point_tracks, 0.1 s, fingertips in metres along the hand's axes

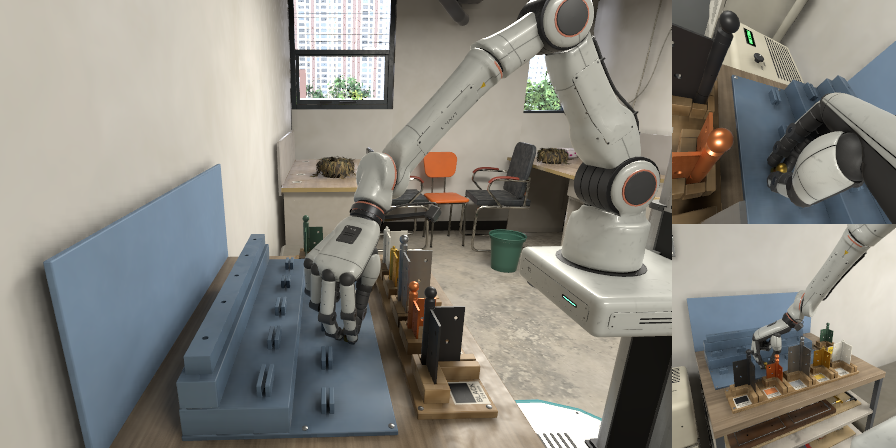R 22 184 695, -5 97 23, -54 16 -82, 6, tips 22 48 177, 34 73 178, 9 77 178, -14 57 94, -30 56 84. Base. Camera 359, 0 -96 -29
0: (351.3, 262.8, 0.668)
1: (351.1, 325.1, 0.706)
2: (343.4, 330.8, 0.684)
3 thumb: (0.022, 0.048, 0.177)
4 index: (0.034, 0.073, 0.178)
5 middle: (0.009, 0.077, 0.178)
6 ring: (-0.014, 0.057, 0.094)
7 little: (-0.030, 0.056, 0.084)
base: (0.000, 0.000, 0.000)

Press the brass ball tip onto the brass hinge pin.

0: (351.6, 264.7, 0.669)
1: (350.3, 327.7, 0.704)
2: (344.4, 332.0, 0.687)
3 thumb: (0.022, 0.061, 0.173)
4 index: (0.032, 0.067, 0.175)
5 middle: (0.009, 0.073, 0.175)
6 ring: (-0.014, 0.058, 0.090)
7 little: (-0.029, 0.056, 0.081)
